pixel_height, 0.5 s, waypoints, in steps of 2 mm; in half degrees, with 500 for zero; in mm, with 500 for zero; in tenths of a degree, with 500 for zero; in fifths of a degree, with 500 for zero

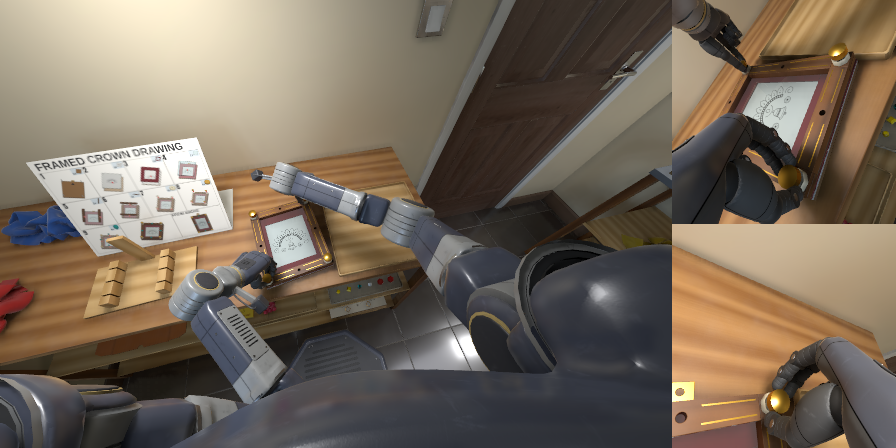R -112 610 503, -1 100 0, 22 0 97, 22, tips 16 27 125, 24 65 125, 6 64 125, -10 43 56, -22 42 51. L -195 612 212, 0 100 0, -35 0 -94, 18, tips 16 -29 124, 23 -63 125, 6 -62 125, -10 -41 64, -21 -39 58. Base. Head -13 57. Camera 1467, 0 84 54, 100 0 0

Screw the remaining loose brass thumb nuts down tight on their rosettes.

R303196429500420500504t499499500i500501500m500503500r500498506l501498505 L266276428501581500485t499487497i499505499m500504499r500500494l500499495 B500500500 E500500
